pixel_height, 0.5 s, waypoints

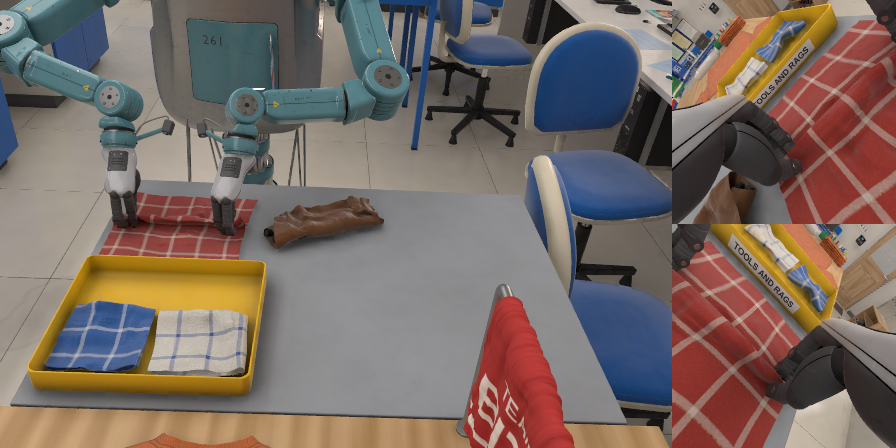R -356 669 969, 0 100 -1, 7 -1 -100, 1, tips 15 33 125, 21 47 125, 4 50 126. L -172 670 963, 0 100 -1, 10 1 99, 6, tips 15 -33 124, 21 -54 125, 4 -54 125. Base. Camera 685, 3 56 83, 100 -5 0

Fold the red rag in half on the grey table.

R129222012500500500499t502520494i499489496m501493497 L227227013500500500494t500495500i500505499m500505499 B500500500
